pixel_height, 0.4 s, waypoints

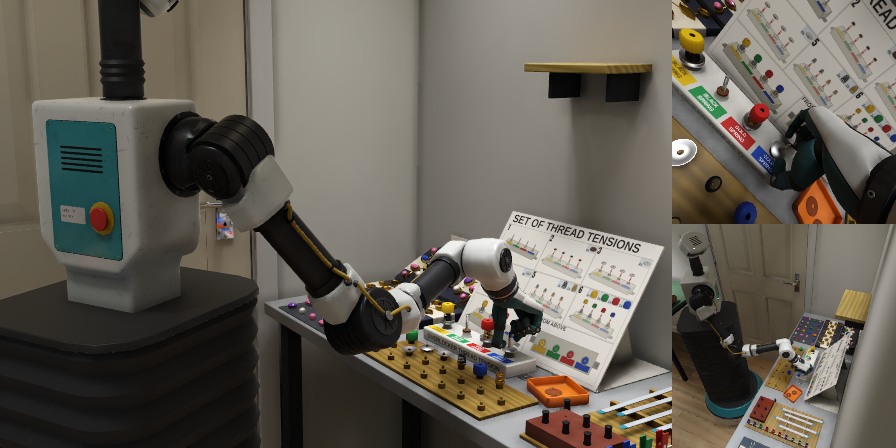R 333 568 1552, 0 100 1, 71 -1 71, 21, tips 16 21 107, 17 71 108, 7 44 70, -10 41 63, -21 40 56. Base. Camera 617, 0 20 98, 100 1 0

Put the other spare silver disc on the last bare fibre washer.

R503323091500500500501t500501499i500502500m500500503r500500503l500500501 B500500500
